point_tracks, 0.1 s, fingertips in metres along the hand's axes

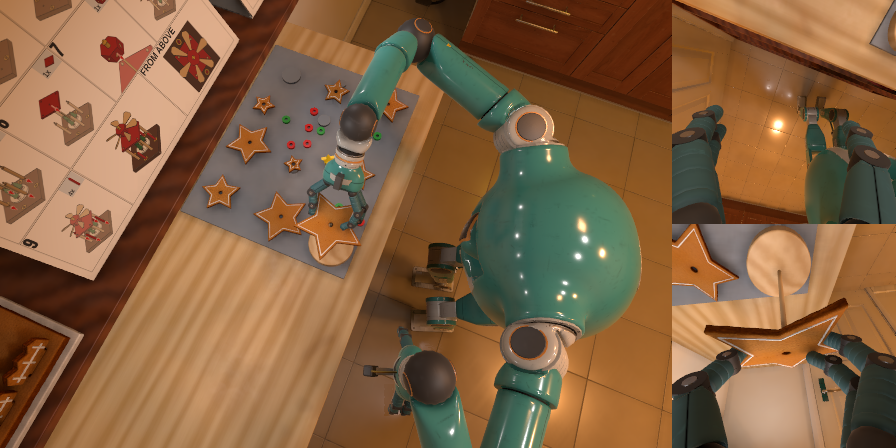R -8 -15 903, -22 78 59, 92 37 -15, 73, tips 0 -50 145, 12 48 144, -12 32 143. L 127 290 780, -2 31 95, 10 -94 31, 126, tips 0 75 145, 12 -74 147, -12 -74 147. Base. Camera 1058, 2 -31 -95
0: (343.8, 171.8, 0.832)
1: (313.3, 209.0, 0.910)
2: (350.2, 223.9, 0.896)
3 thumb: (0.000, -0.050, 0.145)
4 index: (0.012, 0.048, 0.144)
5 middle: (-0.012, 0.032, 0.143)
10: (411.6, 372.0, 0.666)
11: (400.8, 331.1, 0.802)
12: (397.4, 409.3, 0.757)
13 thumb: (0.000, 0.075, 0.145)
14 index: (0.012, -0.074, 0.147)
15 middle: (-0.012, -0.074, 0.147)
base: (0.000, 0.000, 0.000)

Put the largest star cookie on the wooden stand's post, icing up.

0: (343.6, 174.4, 0.844)
1: (316.4, 212.1, 0.921)
2: (347.0, 224.4, 0.909)
3 thumb: (0.000, -0.038, 0.145)
4 index: (0.012, 0.030, 0.143)
10: (411.8, 372.1, 0.666)
11: (400.9, 331.2, 0.802)
12: (397.5, 409.4, 0.757)
